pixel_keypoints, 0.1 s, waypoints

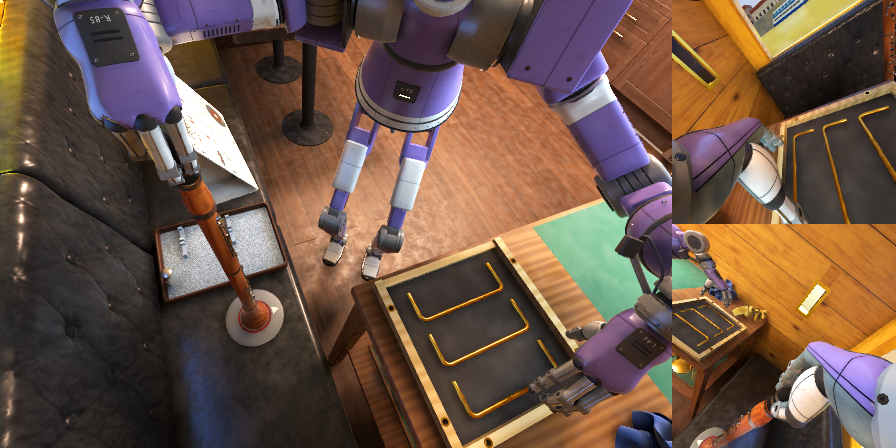R -166 -72 340, -9 53 85, 42 79 -45, 16, tips 16 30 124, 22 61 126, 5 61 125, -10 43 56. L 338 210 484, -9 51 86, 72 -57 41, 96, tips 15 12 123, 21 -106 124, 4 -106 125, -13 -107 122. Base. Camera 936, 9 -51 -86

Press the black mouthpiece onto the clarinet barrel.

R300256539346401518350421540t503534485i498480492m501485493r500500500 L786683500734663500701748500 B500500500
